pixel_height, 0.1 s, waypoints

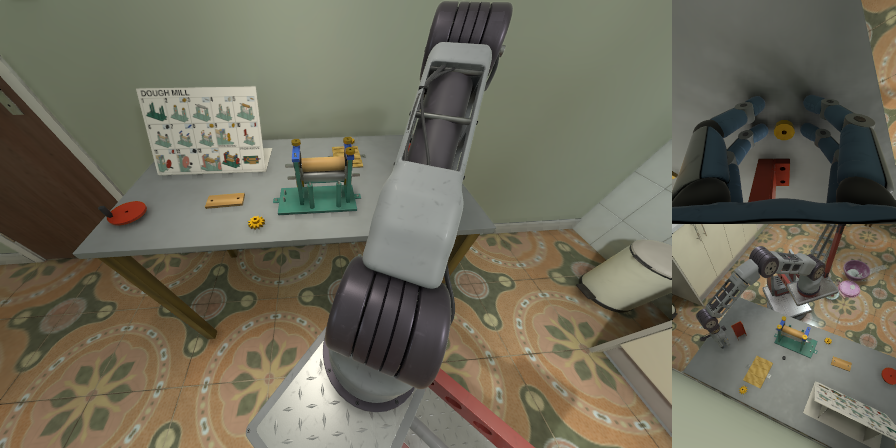R 328 465 774, 0 100 0, 91 0 -42, 42, tips 19 -28 146, 18 30 147, -18 28 146, -18 -28 146. Base. Head -51 47. Camera 480, 0 73 68, 100 0 0

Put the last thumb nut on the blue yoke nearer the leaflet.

R420157024500500500501t500499500i500500500m500500499r500499500 B500500500 E501500
